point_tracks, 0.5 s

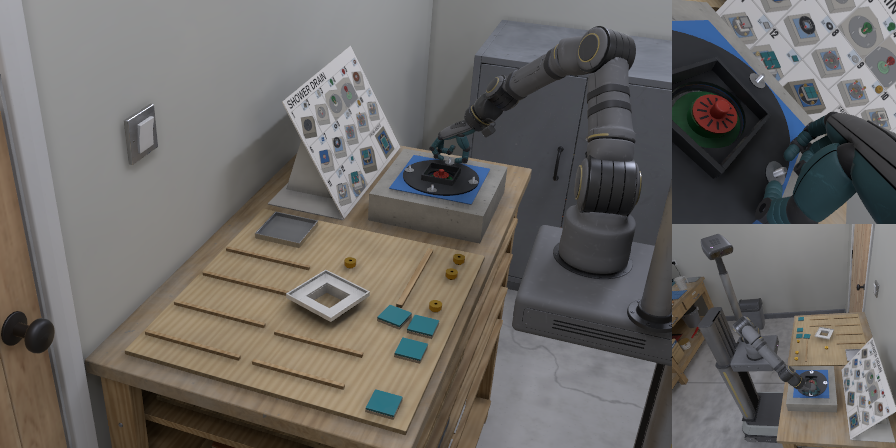R 271 -147 1991, -2 87 50, -93 -20 31, 15, tips 14 20 91, 14 59 92, 6 37 62. Base. Camera 947, 2 -86 -50
0: (452.7, 114.7, 1.931)
1: (455.3, 162.7, 1.985)
2: (441.2, 160.2, 1.996)
3: (0.014, 0.020, 0.091)
4: (0.014, 0.059, 0.092)
5: (0.006, 0.037, 0.062)
base: (0.000, 0.000, 0.000)

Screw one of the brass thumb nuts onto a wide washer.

0: (453.8, 101.7, 1.914)
1: (456.5, 150.5, 1.969)
2: (442.3, 148.0, 1.980)
3: (0.015, 0.020, 0.090)
